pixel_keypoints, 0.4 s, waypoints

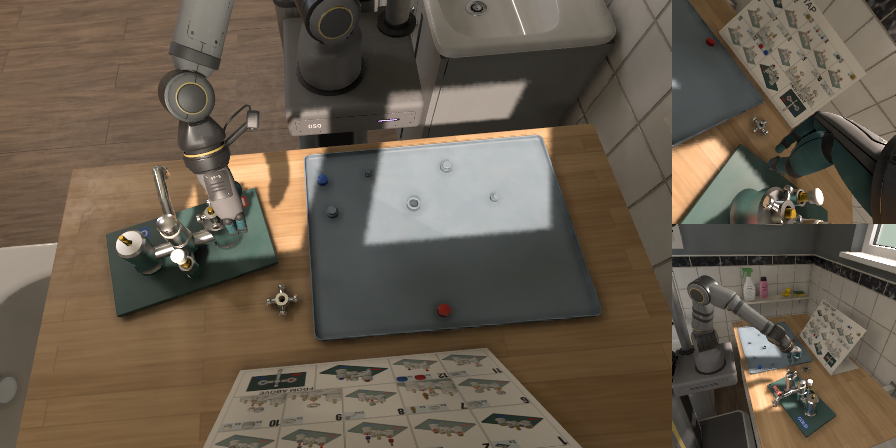R -155 -5 700, 4 41 91, 24 88 -40, 3, tips 13 29 105, 14 52 106, 5 36 61. Base. Camera 1600, -3 -41 -91

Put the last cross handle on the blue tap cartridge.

R411513535430537534422571525t500487500i499512500m500500502 B500500500
